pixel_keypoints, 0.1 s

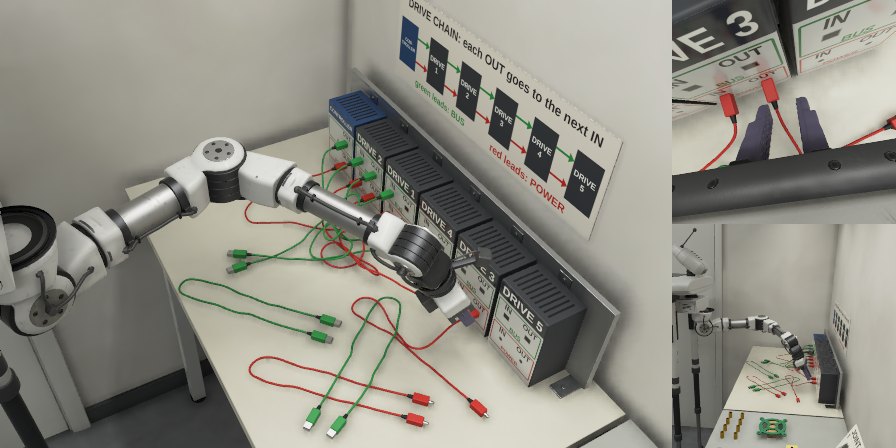R 224 156 1268, 46 51 73, 37 63 -68, 27. Base. Camera 1053, 1 -74 -68

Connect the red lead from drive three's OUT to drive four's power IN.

R597594489622630485629674472
